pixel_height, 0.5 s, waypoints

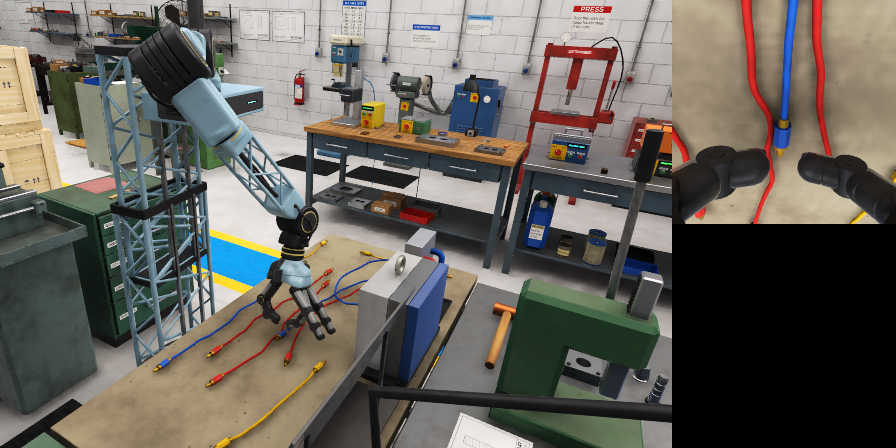R -104 707 957, -10 95 -31, 89 -6 -45, 20, tips 0 -23 158, 30 125 157, 0 20 160, -30 125 157. Base. Camera 746, 2 40 92, 100 -5 0

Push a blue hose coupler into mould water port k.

R285333014500493500499t500500500i500500500m500500500r500499500 B500500500
